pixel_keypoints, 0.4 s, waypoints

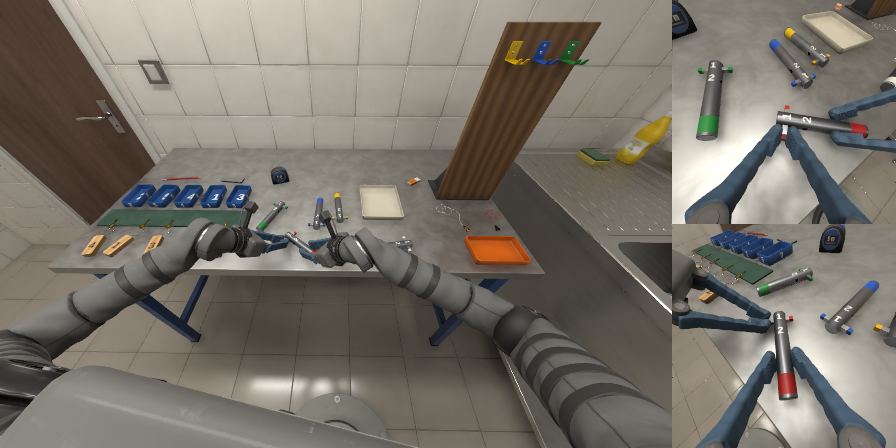R -85 78 698, -59 8 80, 64 -55 53, 24. L -174 56 721, 47 9 88, 76 46 -45, 6. Head 11 46. Camera 578, 0 -69 -72

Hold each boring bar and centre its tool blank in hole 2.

R494536499468540504476532495 L403538461437540469434535464 E500500
